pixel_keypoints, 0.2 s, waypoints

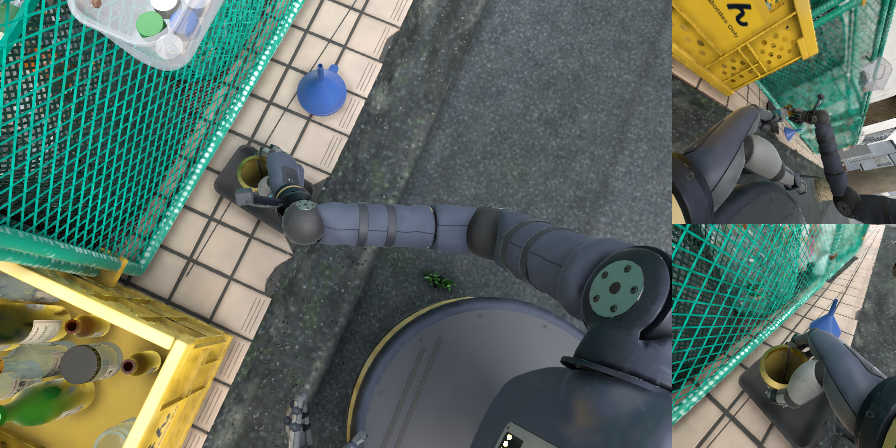R -157 -94 969, -57 7 82, 16 -97 19, 56, tips 16 11 125, 21 82 126, 4 82 126, -13 78 121, -28 79 109. L -12 322 807, 41 -91 0, 88 40 -28, 96, tips 15 12 123, 21 -106 124, 4 -106 125, -13 -107 122, -28 -104 102. Camera 1058, 0 -19 -98

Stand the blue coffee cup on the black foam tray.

R449416506417452507423408504t500510499i500497500m500494499r500499500l500500500
